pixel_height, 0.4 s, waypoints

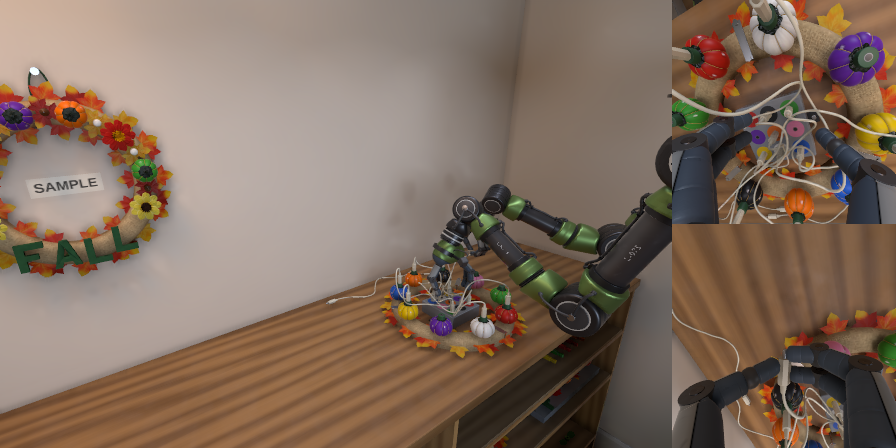R 477 510 1163, -1 100 3, 34 4 -94, 6, tips 0 -12 129, 12 10 130, -12 11 130. L 327 510 922, 17 99 1, -97 17 -17, 69, tips 0 44 146, 12 -42 147, -12 -43 147. Base. Camera 630, -1 31 95, 100 3 0

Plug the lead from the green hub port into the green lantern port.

R472253121501502505494t500505497i500496499m500492496 L451287120500500500490t500492500i500508500m500508500 B500500500
